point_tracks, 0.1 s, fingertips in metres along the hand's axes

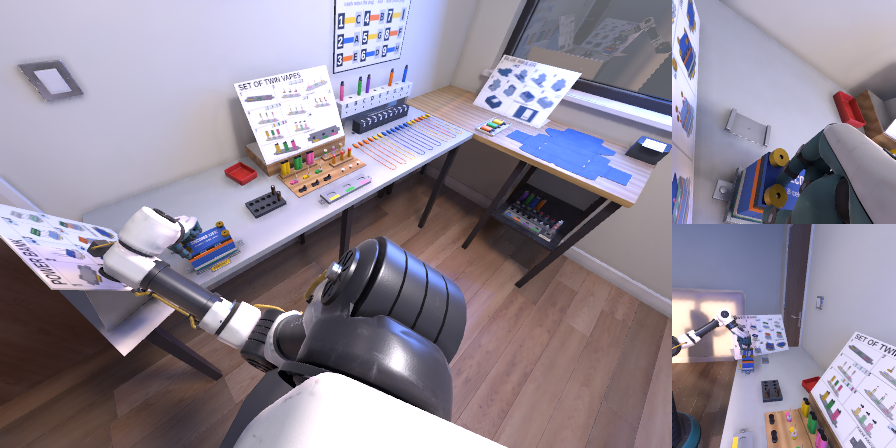R -400 68 655, -2 64 77, -41 -71 58, 10, tips 16 29 125, 15 64 126, 7 45 69, -10 42 62, -21 41 56. Base. Head -69 47. Camera 647, 3 -67 -74
0: (163.0, 219.0, 0.564)
1: (186.3, 252.7, 0.647)
2: (185.7, 244.0, 0.664)
3 thumb: (0.016, 0.029, 0.125)
4 index: (0.015, 0.064, 0.126)
5 middle: (0.007, 0.045, 0.069)
6 ring: (-0.010, 0.042, 0.062)
7 little: (-0.021, 0.041, 0.056)
base: (0.000, 0.000, 0.000)
head: (-1.201, 0.820)

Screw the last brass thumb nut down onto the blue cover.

0: (162.9, 219.0, 0.564)
1: (186.2, 253.3, 0.646)
2: (185.6, 243.5, 0.666)
3 thumb: (0.010, 0.027, 0.125)
4 index: (0.019, 0.067, 0.126)
5 middle: (0.007, 0.045, 0.068)
7 little: (-0.022, 0.041, 0.055)
